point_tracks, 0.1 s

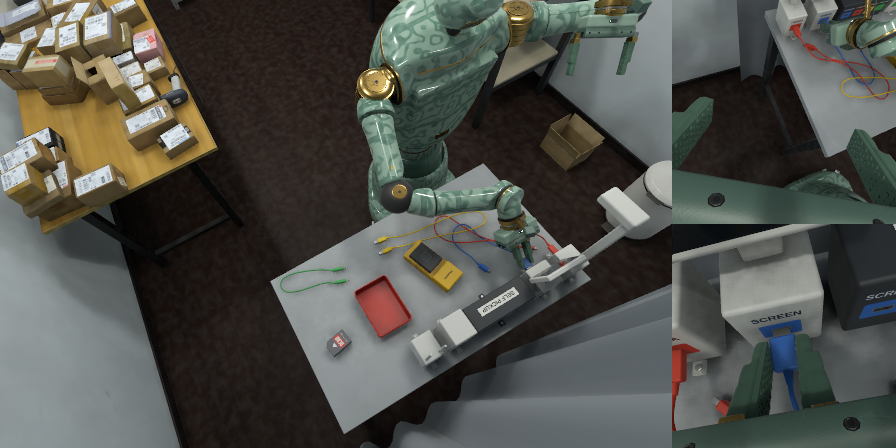R 541 106 1060, 42 85 31, -87 47 -13, 20. L 654 -388 933, 2 92 40, -100 -2 9, 110. Base. Camera 1104, -11 -43 -90
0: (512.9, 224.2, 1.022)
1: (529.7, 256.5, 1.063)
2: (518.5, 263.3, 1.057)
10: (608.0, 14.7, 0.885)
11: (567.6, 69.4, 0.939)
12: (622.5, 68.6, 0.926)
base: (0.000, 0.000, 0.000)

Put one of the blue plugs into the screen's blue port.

0: (513.6, 225.1, 1.021)
1: (529.3, 258.3, 1.060)
2: (520.7, 263.5, 1.056)
10: (608.1, 14.8, 0.885)
11: (567.7, 69.5, 0.939)
12: (622.5, 68.7, 0.926)
